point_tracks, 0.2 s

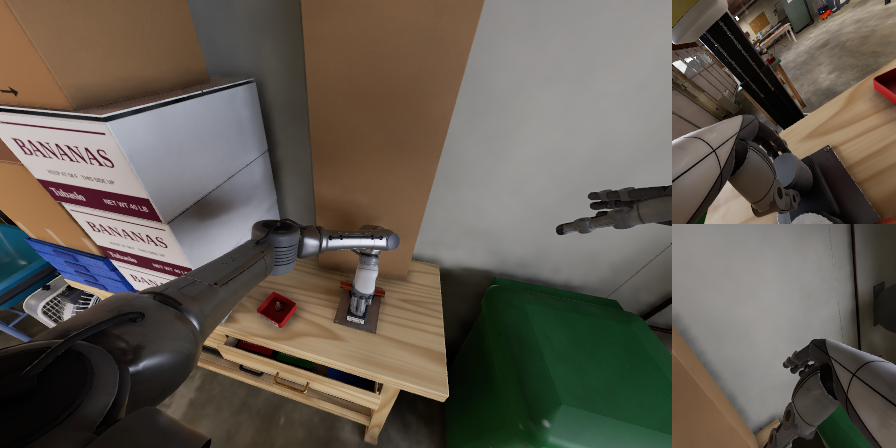R 408 -20 387, -39 4 92, 86 -35 38, 104, tips 9 -10 133, 25 112 135, 7 113 135, -11 113 131. L 77 265 800, 0 79 62, 19 -61 77, 45, tips 13 -18 134, 26 -80 136, 6 -80 136, -11 -47 60. Camera 789, 0 -78 -62
0: (721.9, 201.8, 0.277)
1: (564.8, 224.1, 0.364)
2: (599.5, 199.2, 0.410)
3: (0.009, -0.010, 0.133)
4: (0.025, 0.112, 0.135)
5: (0.007, 0.113, 0.135)
6: (-0.011, 0.113, 0.131)
10: (360.0, 278.5, 0.726)
11: (358.6, 293.0, 0.825)
12: (356.4, 309.6, 0.775)
13: (0.013, -0.018, 0.134)
14: (0.026, -0.080, 0.136)
15: (0.006, -0.080, 0.136)
16: (-0.011, -0.047, 0.060)

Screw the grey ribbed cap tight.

0: (721.7, 201.8, 0.277)
1: (564.7, 224.1, 0.364)
2: (599.4, 199.1, 0.411)
10: (360.2, 278.6, 0.726)
11: (358.5, 293.0, 0.825)
12: (356.8, 309.6, 0.775)
13: (0.014, -0.019, 0.134)
14: (0.026, -0.080, 0.135)
15: (0.006, -0.080, 0.135)
16: (-0.011, -0.046, 0.060)
